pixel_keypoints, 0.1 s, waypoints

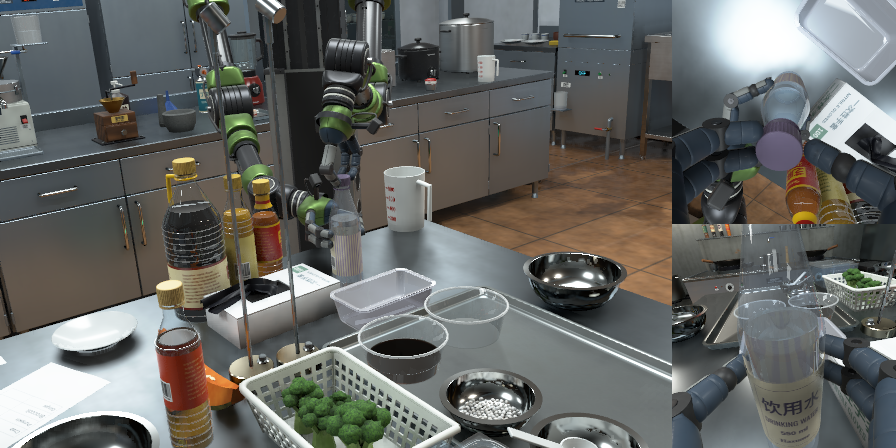R 16 20 1392, 48 41 -78, -88 21 -43, 53, tips 0 -34 145, 12 36 146, -12 35 146. L 11 -77 1350, 8 92 37, -39 37 -84, 30, tips 0 23 129, 12 -23 130, -12 -25 131. Camera 584, -6 -94 -32

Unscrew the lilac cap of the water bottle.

R480479500520510498494519503t500537487i500467490m500467489 L499348501494445502515431499t500505500i500494500m500496499
